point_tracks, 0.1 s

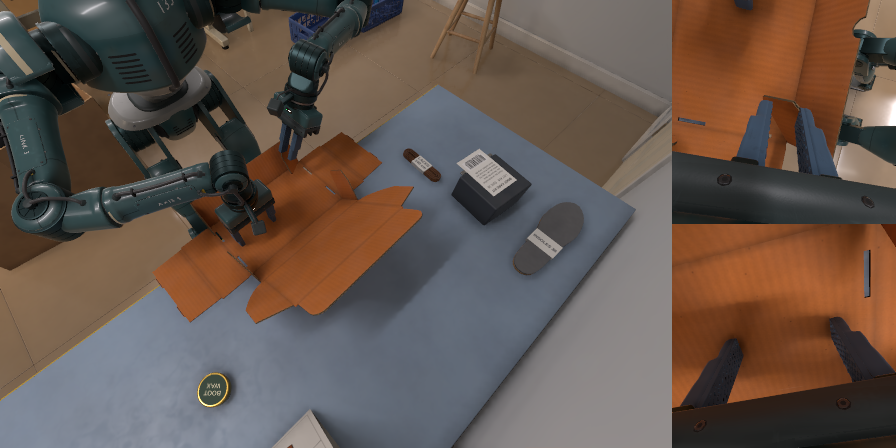R -184 10 772, 2 49 87, -71 62 -33, 80. L -112 -172 784, -28 69 66, -70 -62 35, 23. Base. Camera 1476, -1 -48 -88
0: (241.7, 198.8, 0.668)
1: (272.1, 214.2, 0.789)
2: (237.8, 241.1, 0.756)
10: (297.8, 102.2, 0.705)
11: (281.4, 144.9, 0.792)
12: (293.1, 154.8, 0.777)
base: (0.000, 0.000, 0.000)

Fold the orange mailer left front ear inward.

0: (243.9, 203.6, 0.683)
1: (273.1, 218.2, 0.804)
2: (239.4, 244.6, 0.771)
10: (312.0, 99.2, 0.694)
11: (285.7, 141.4, 0.773)
12: (302.9, 156.0, 0.752)
